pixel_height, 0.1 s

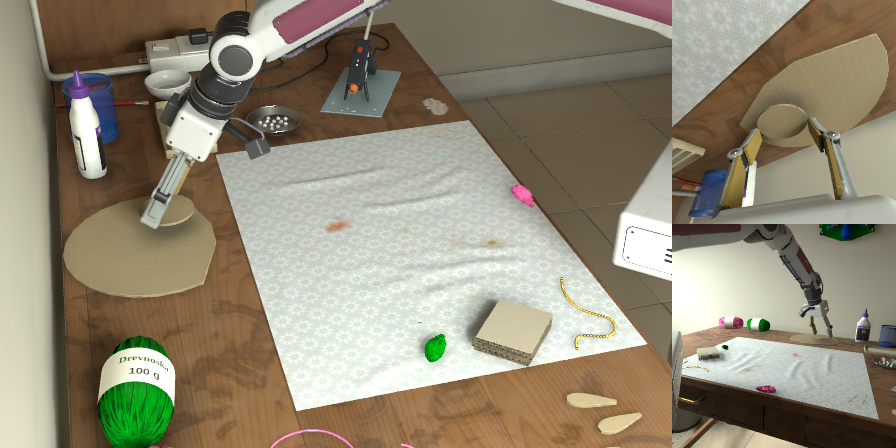R -263 758 1235, -46 88 9, -19 0 -98, 79. Camera 805, -1 55 84, 100 2 0

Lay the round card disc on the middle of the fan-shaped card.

R151205047500500500498
